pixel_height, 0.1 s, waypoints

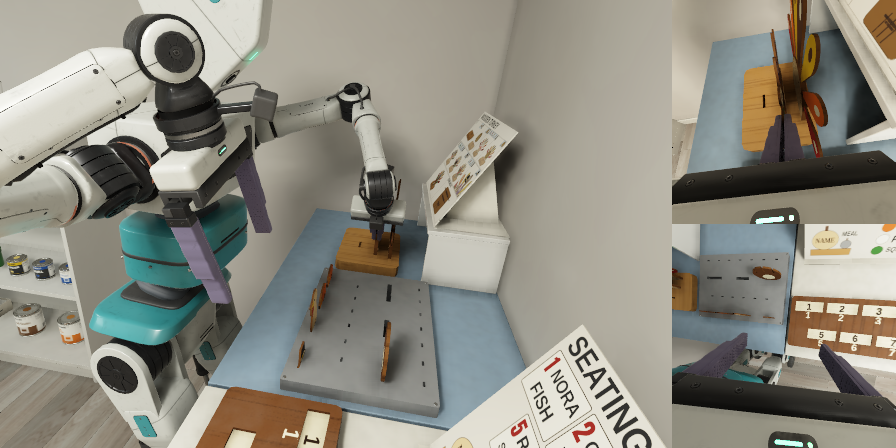R -107 250 468, 22 95 21, -20 25 -95, 128. L 143 442 998, 12 75 65, 98 -1 -18, 3. Base. Camera 531, 3 39 92, 100 -7 0

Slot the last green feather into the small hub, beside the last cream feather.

R242255280499500501500 L376234085499500501497 B500500500
